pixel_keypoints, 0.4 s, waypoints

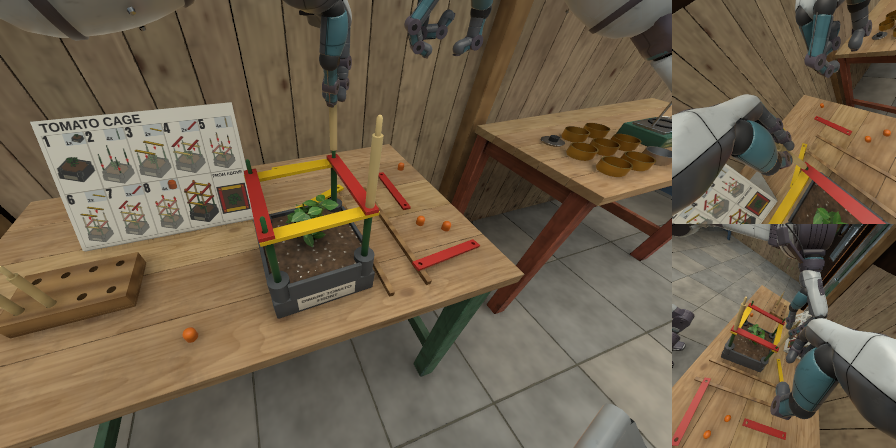R 182 -292 457, 0 73 68, -98 15 -16, 24, tips 24 28 133, 25 89 135, 9 55 92. L -5 -231 457, 3 71 70, -16 70 -70, 3, tips 21 -45 153, 34 -66 155, 8 -71 154. Base. Head -32 43. Camera 493, 0 -73 -68

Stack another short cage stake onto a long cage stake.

R625121500613248499592250501t500499500i500500499m500500500 L493190531495322522497313529t500501500i500499500m500499500 B500500500 E501500
